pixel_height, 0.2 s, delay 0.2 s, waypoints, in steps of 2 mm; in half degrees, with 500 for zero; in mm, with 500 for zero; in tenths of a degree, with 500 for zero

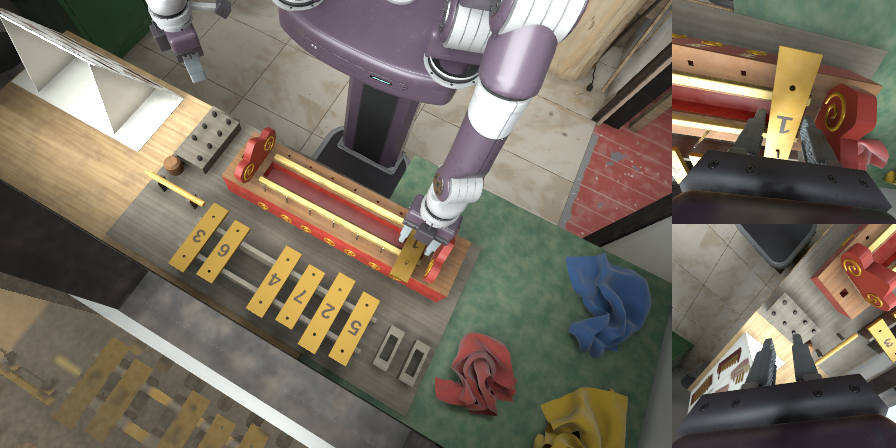R -258 659 583, 0 100 0, 43 0 -90, 26. L 210 785 261, -7 99 -12, 88 0 -48, 50. Base. Camera 1675, 4 93 35, 100 -5 0

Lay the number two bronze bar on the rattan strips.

R194068508500500500500 L414239462499502500500 B500500500
